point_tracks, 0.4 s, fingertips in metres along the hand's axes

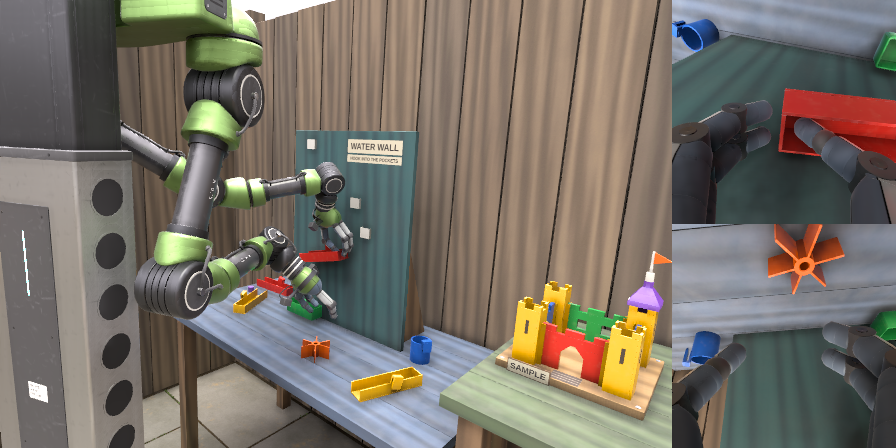R -38 231 1151, 35 74 57, -74 -16 66, 61, tips 0 -40 146, 12 38 147, -12 38 147. L 16 82 1312, 37 91 20, -69 13 71, 18, tips 0 17 145, 12 -18 146, -12 -18 146. Base. Camera 588, 4 -98 -18
0: (303.4, 278.9, 1.082)
1: (331.9, 312.9, 1.124)
2: (310.5, 304.3, 1.177)
3 thumb: (0.000, -0.040, 0.146)
4 index: (0.012, 0.038, 0.147)
5 middle: (-0.012, 0.038, 0.147)
10: (325.5, 214.3, 1.288)
11: (335.9, 250.3, 1.325)
12: (344.5, 249.2, 1.299)
13 thumb: (0.000, 0.017, 0.145)
14 index: (0.012, -0.018, 0.146)
15 middle: (-0.012, -0.018, 0.146)
base: (0.000, 0.000, 0.000)

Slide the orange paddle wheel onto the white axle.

0: (303.3, 278.9, 1.082)
1: (331.9, 312.9, 1.124)
2: (310.4, 304.3, 1.177)
3 thumb: (0.000, -0.039, 0.146)
4 index: (0.012, 0.039, 0.147)
10: (316.5, 207.2, 1.262)
11: (325.9, 244.4, 1.305)
12: (338.7, 242.3, 1.265)
13 thumb: (0.000, 0.027, 0.145)
14 index: (0.012, -0.026, 0.147)
15 middle: (-0.012, -0.026, 0.146)
